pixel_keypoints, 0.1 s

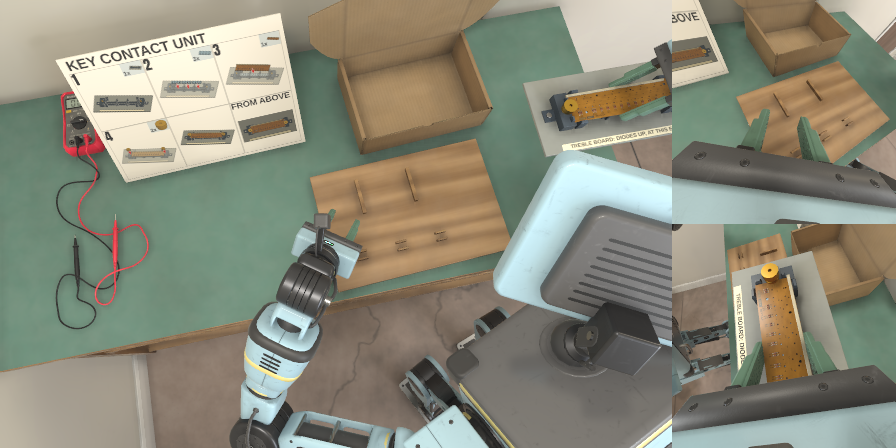R 525 -228 881, -65 29 70, -20 -96 22, 53. L 13 -5 924, 30 -52 80, 91 40 -9, 40. Base. Camera 1049, 1 -24 -97

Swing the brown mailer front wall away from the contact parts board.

R859260493792334494781288491 L486549500 B498496497
